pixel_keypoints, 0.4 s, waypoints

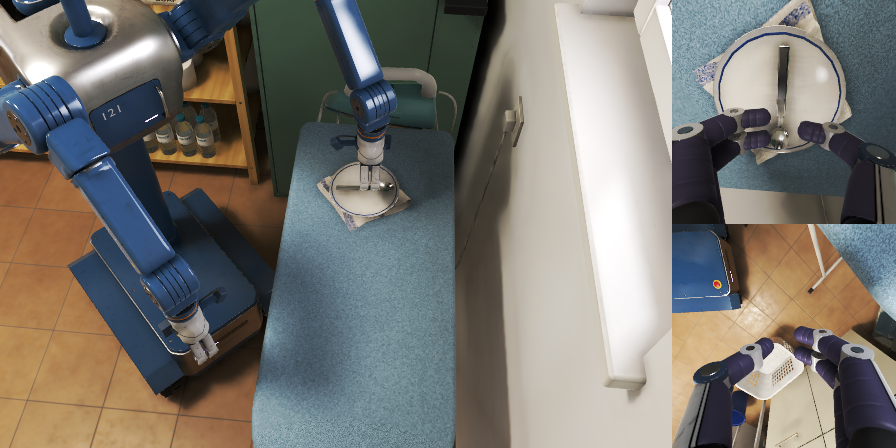R -261 225 1217, 0 56 83, 63 64 -44, 20, tips 0 -19 145, 12 18 146, -12 18 147. L 72 -105 1444, 0 56 83, 1 -83 56, 24, tips 0 22 129, 12 -20 131, -12 -20 130. Camera 2063, 0 -57 -82

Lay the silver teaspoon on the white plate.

R349634500354664501368691499t500499500i500499500m500500500 L529331475524371479524392484t500499500i500500500m500500500
